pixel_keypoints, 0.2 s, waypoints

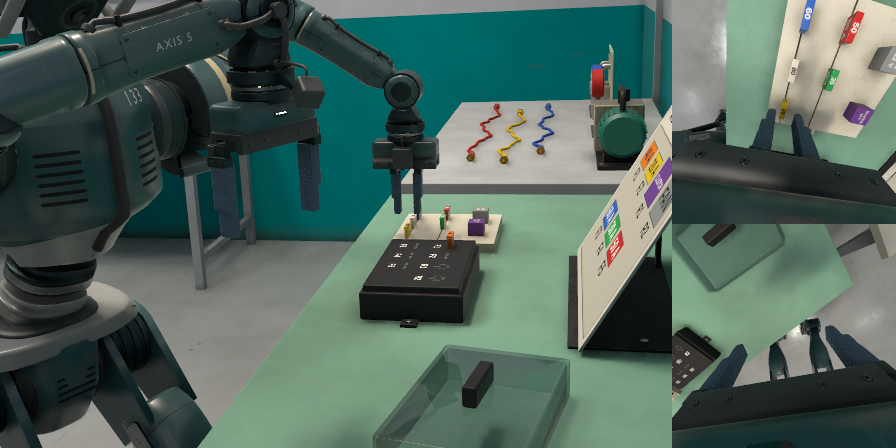R -68 -13 961, 6 96 27, -65 24 -72, 110. L 128 -31 1619, 5 96 27, 97 2 -25, 24. Base. Camera 486, -6 -96 -27

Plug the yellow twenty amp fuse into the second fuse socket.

R426312500 L568380501582479502558478502 B500500500
